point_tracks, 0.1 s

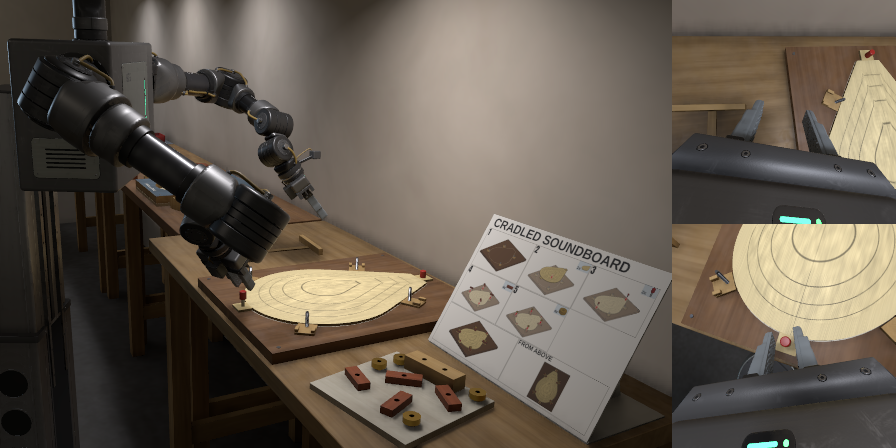R -205 129 1468, 30 64 70, 84 16 -51, 26. L -44 -36 1845, 57 76 32, 19 26 -95, 56. Base. Camera 593, 4 -97 -26
0: (219.0, 247.9, 1.384)
1: (234.0, 279.2, 1.480)
2: (250.3, 283.6, 1.456)
10: (293.7, 176.2, 1.807)
11: (321.5, 213.3, 1.810)
12: (316.8, 206.8, 1.881)
base: (0.000, 0.000, 0.000)

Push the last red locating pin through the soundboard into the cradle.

0: (219.1, 248.0, 1.384)
1: (238.6, 280.6, 1.473)
2: (245.7, 282.5, 1.463)
10: (293.8, 176.2, 1.807)
11: (321.5, 213.4, 1.810)
12: (316.8, 206.9, 1.881)
